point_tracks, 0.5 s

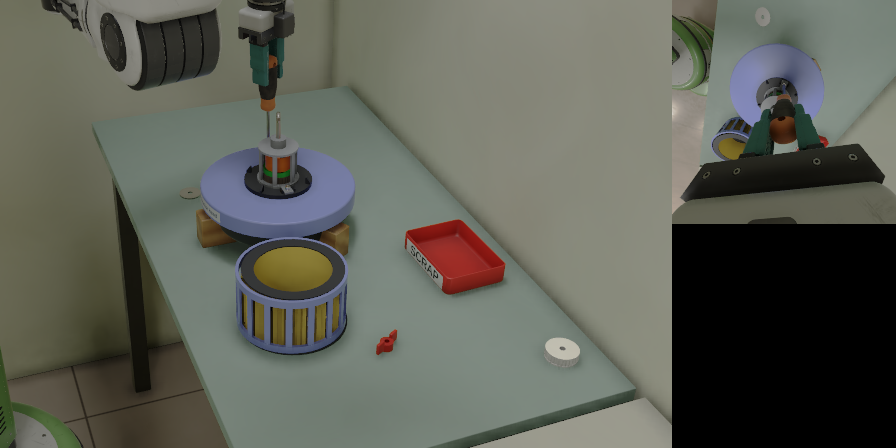R -117 -258 1711, -2 85 53, 55 -44 71, 30. Base. Camera 998, 3 -84 -54
0: (265.6, 5.3, 1.648)
1: (257.8, 77.5, 1.693)
2: (275.4, 67.9, 1.730)
base: (0.000, 0.000, 0.000)

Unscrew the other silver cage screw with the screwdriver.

0: (266.9, 8.4, 1.653)
1: (255.7, 76.7, 1.710)
2: (278.9, 74.6, 1.721)
